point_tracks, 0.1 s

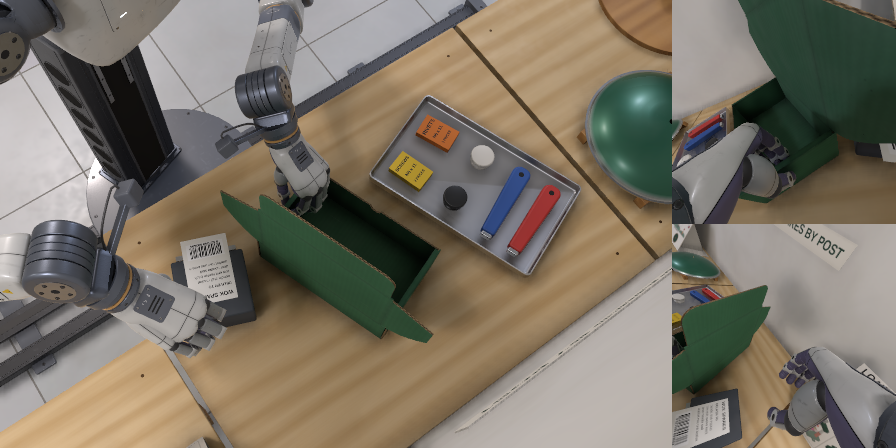R -190 110 968, 3 20 98, 90 43 -11, 44, tips 15 18 124, 21 77 125, 4 76 125, -12 77 122, -28 79 109. L -76 -33 1256, -19 48 86, -76 -62 19, 8, tips 15 -35 125, 21 -58 126, 4 -57 126, -12 -57 122, -28 -59 109. Base. Camera 1238, 5 -35 -94
0: (168.5, 297.6, 0.851)
1: (170.4, 295.8, 0.972)
2: (212.4, 316.9, 0.965)
3: (0.015, 0.018, 0.124)
4: (0.021, 0.077, 0.125)
5: (0.004, 0.076, 0.125)
6: (-0.012, 0.077, 0.122)
7: (-0.028, 0.079, 0.109)
10: (300.9, 165.4, 1.154)
11: (284.7, 198.8, 1.259)
12: (296.8, 208.7, 1.254)
13: (0.015, -0.035, 0.125)
14: (0.021, -0.058, 0.126)
15: (0.004, -0.057, 0.126)
16: (-0.012, -0.057, 0.122)
17: (-0.028, -0.059, 0.109)
base: (0.000, 0.000, 0.000)

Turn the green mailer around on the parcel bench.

0: (168.5, 297.6, 0.851)
1: (170.3, 295.8, 0.972)
2: (212.5, 317.0, 0.965)
3: (0.015, 0.017, 0.124)
5: (0.004, 0.075, 0.125)
6: (-0.012, 0.078, 0.122)
7: (-0.027, 0.079, 0.109)
10: (300.8, 165.4, 1.154)
11: (286.3, 200.2, 1.258)
12: (295.0, 207.4, 1.255)
15: (0.004, -0.051, 0.125)
16: (-0.012, -0.051, 0.122)
17: (-0.028, -0.054, 0.109)
